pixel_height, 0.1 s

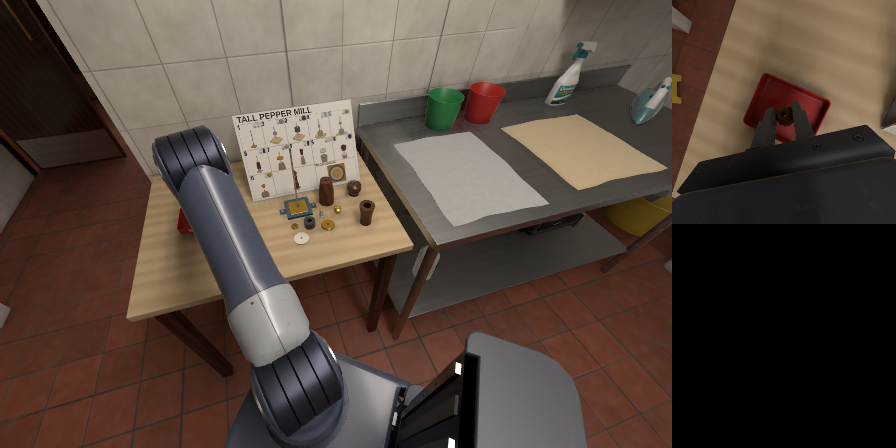R -460 651 674, -38 88 29, 60 0 80, 25. Camera 745, 0 75 66, 100 0 0

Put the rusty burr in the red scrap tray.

R195200090500500500476
